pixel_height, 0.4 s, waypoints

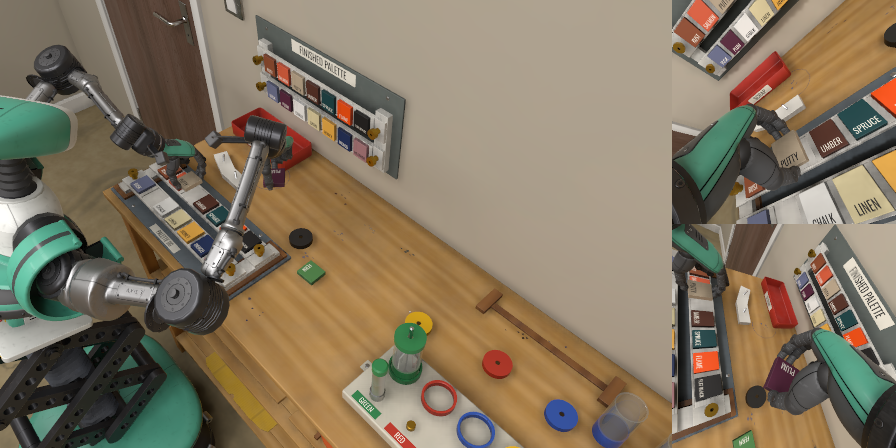R -152 812 906, 0 100 0, -5 0 100, 46, tips 15 16 124, 24 76 125, 6 76 126, -10 43 56, -22 42 51. L -384 945 1039, -1 100 -1, -73 -1 -69, 46, tips 15 -16 124, 24 -77 125, 6 -77 125, -10 -43 56, -22 -42 51. Base. Camera 1042, -1 73 68, 100 1 0

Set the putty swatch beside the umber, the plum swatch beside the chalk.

R269174229500501500485t501520496i499490498m500490497r500500500l501499500 L192185064500501500485t501478496i499510499m500509498r500500500l500500500 B500501500
